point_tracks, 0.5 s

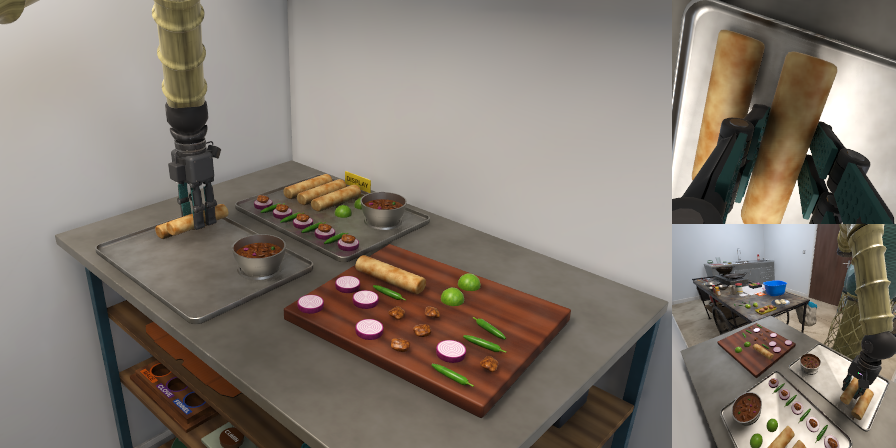R -299 -19 1389, 1 90 43, 70 30 -65, 35. Base. Camera 639, 0 -90 -43
0: (191.6, 162.3, 1.337)
1: (190.4, 210.6, 1.407)
2: (204.6, 218.1, 1.371)
base: (0.000, 0.000, 0.000)

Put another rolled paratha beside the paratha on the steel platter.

0: (193.4, 175.2, 1.349)
1: (190.3, 221.4, 1.424)
2: (208.2, 231.3, 1.378)
